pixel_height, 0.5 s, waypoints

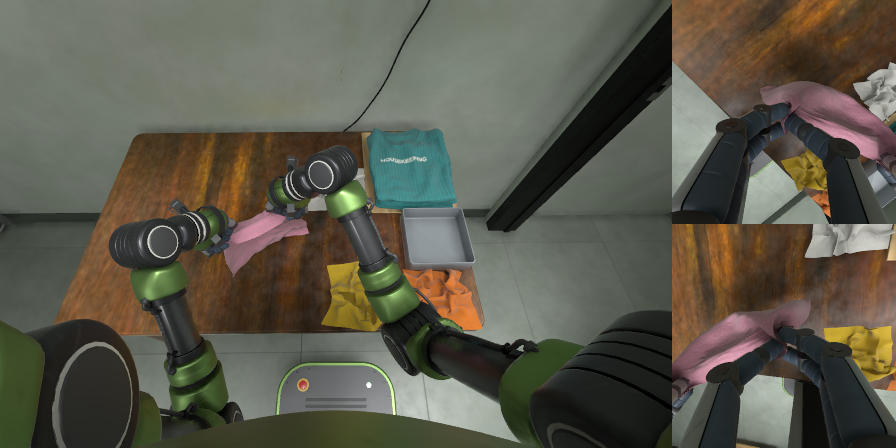R -114 626 391, -17 96 22, 98 14 13, 0, tips 0 -9 145, 12 3 147, -12 3 147. L -259 626 315, -9 96 26, 67 -14 73, 0, tips 0 9 146, 12 -4 147, -12 -4 148. Base. Head 0 60. Camera 919, 0 87 50, 100 0 0

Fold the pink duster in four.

R292224253494500495500t500511495i500491496m500492496 L228251254493500498500t500488495i500511495m500511495 B500500500 E501500
